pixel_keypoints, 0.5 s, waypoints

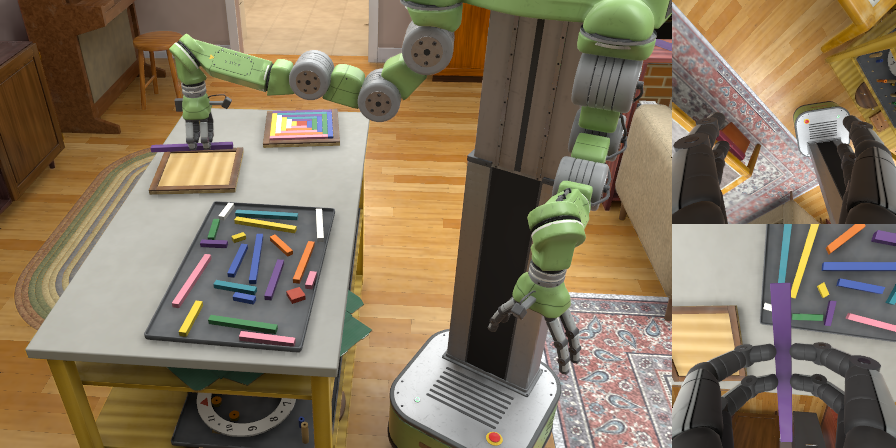R -354 -207 1741, 2 82 57, 3 57 -82, 12, tips 18 -15 130, 18 14 130, -18 14 130, -18 -14 130. L 360 213 1200, 2 83 56, -69 -40 61, 126, tips 18 74 147, 18 -74 147, -18 -74 147, -18 74 147. Base. Camera 1848, -2 -82 -57

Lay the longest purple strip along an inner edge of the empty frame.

R360319500367379497367384503t500504498i500493496m500493496r500508496 L706597500662643500731703500 B449450499
